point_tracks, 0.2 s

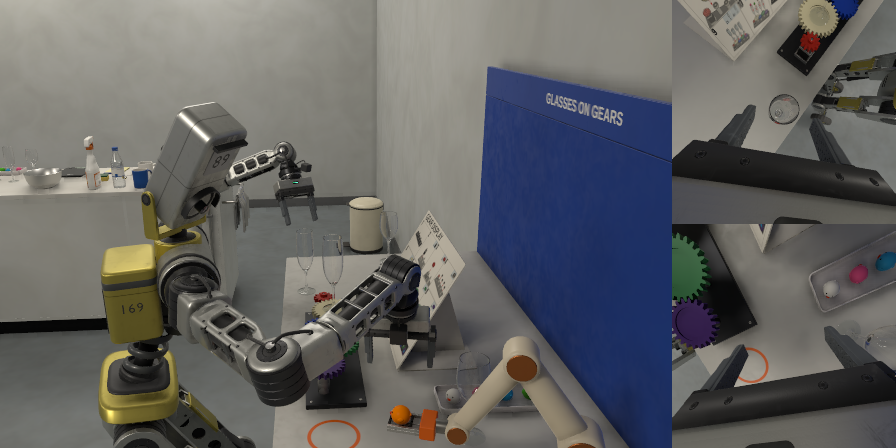R 127 266 1197, 6 84 54, 99 4 -16, 107. L -103 -15 1795, 25 96 -15, -88 16 -44, 76. Base. Camera 769, -2 -95 -31
0: (398.9, 311.1, 1.132)
1: (367.0, 354.6, 1.207)
2: (431.3, 359.4, 1.186)
10: (291.0, 179.8, 1.813)
11: (285.5, 220.4, 1.773)
12: (314.9, 215.5, 1.816)
base: (0.000, 0.000, 0.000)

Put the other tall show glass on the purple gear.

0: (398.8, 311.0, 1.132)
1: (366.9, 354.5, 1.207)
2: (431.2, 359.3, 1.186)
10: (291.2, 180.5, 1.813)
11: (285.8, 221.1, 1.773)
12: (315.1, 216.1, 1.815)
